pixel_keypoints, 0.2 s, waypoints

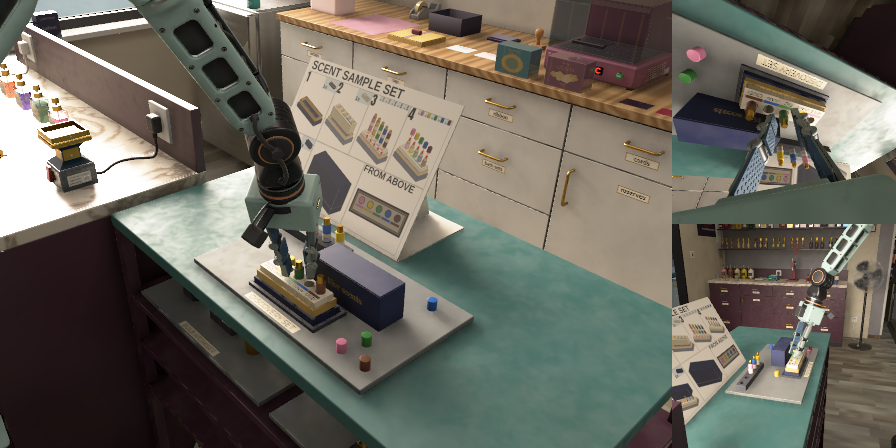R -60 64 1016, 7 64 77, -98 -9 17, 28. Camera 645, 1 -87 -50

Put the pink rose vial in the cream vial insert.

R452463496477540497448535497
